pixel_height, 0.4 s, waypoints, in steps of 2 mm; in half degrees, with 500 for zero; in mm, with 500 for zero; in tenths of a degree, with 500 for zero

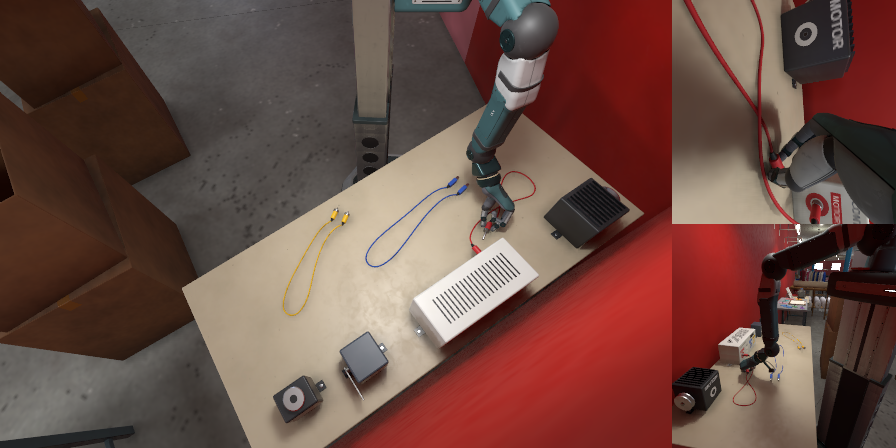R 369 1029 471, -29 82 -50, 86 -1 -51, 5, tips 15 32 125, 15 61 126, 7 43 74. Base. Camera 1844, -9 90 43, 100 10 0

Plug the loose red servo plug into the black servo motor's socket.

R490222412500499500495t501511496i502486495m500500497 B500500500
